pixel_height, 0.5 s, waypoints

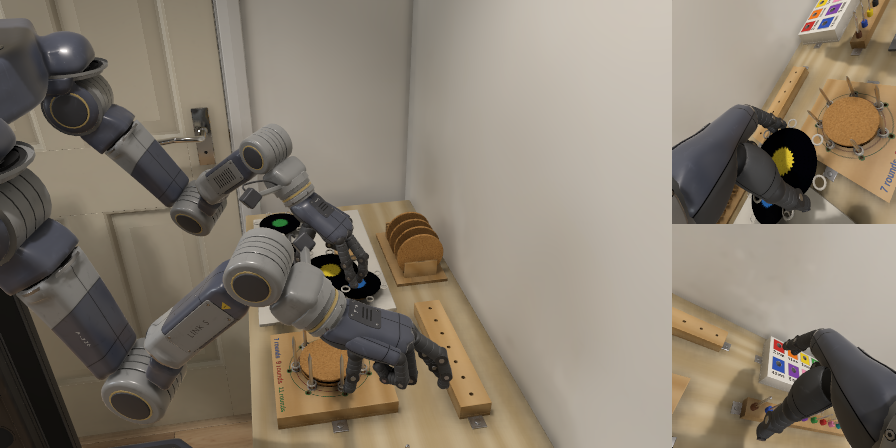R 61 527 508, 20 98 -2, 98 -21 -7, 96, tips 15 -12 123, 24 104 125, 6 106 126, -10 41 66, -21 39 60. L -28 560 795, 0 100 0, -91 0 42, 94, tips 15 8 124, 24 -100 126, 6 -102 125, -9 -41 59, -21 -40 54. Base. Camera 704, -1 50 86, 100 3 0

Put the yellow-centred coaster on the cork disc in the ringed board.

R394379177t500500500i500501499m500500500r500500500l500500500 L324309141500510499485t499493501i500500500m500505501r500500500l500500500 B500500500
